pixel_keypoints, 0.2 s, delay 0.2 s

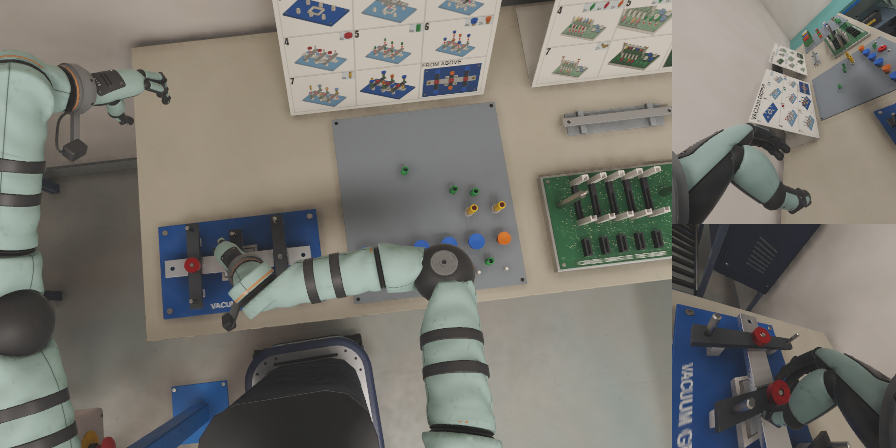R -194 72 985, 2 17 99, -67 -73 14, 30, tips 13 18 105, 20 60 105, 6 60 105. L -296 -181 789, 0 17 99, -79 61 -10, 50, tips 13 -8 105, 20 -71 106, 5 -71 106. Base. Camera 1042, 0 -17 -99

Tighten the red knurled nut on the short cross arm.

R386543499414552503386553496t500500500i500501500m500501500 L276272500291345500328306500t500500500i500499500m500499500 B500500500
